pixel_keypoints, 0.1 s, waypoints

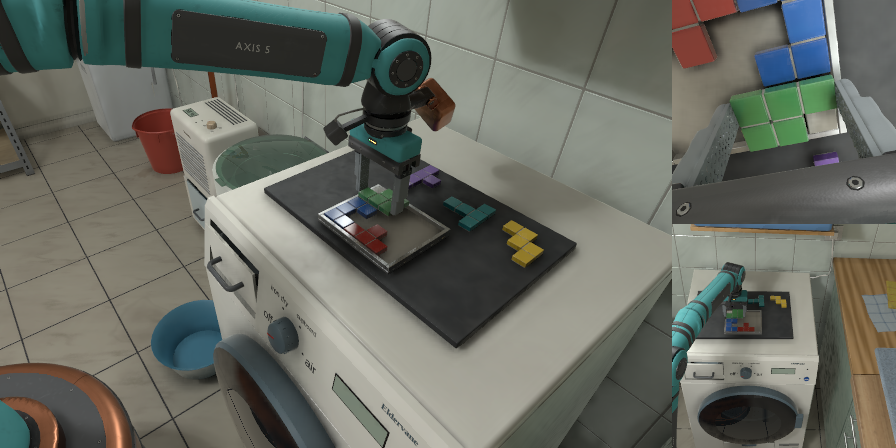R 71 -49 752, -2 78 63, -64 -49 59, 73. Camera 483, 1 -78 -63

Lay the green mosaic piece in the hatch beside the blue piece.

R548362506559477509525442501
